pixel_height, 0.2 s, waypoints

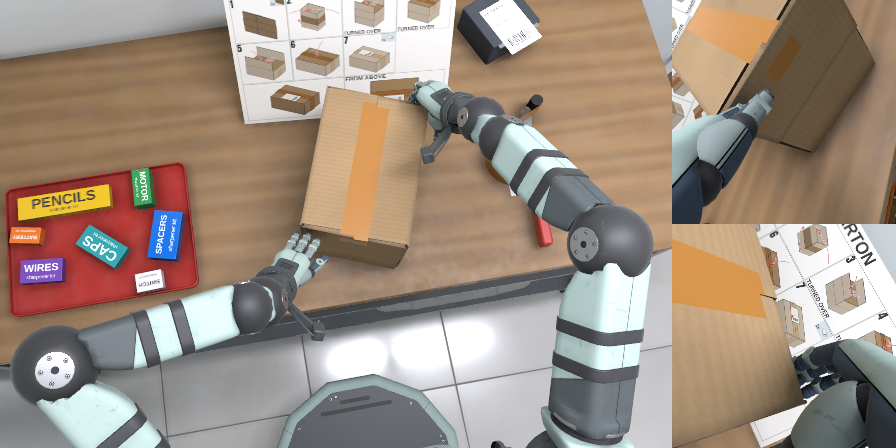R 168 1045 473, 0 100 0, -45 0 89, 70, tips 12 -2 104, 18 81 105, 4 80 105, -10 81 102. L -62 1053 174, -7 98 -17, -33 -18 -93, 24, tips 46 -87 63, 23 -121 81, 4 -127 88, -14 -120 84. Base. Camera 1222, 1 97 26, 100 -1 0

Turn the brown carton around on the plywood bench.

R432129177500514500499t500501500i500499500m500500500r500500500 L273270168500515500499t500500500i500500500m500499498r500498497 B500500500
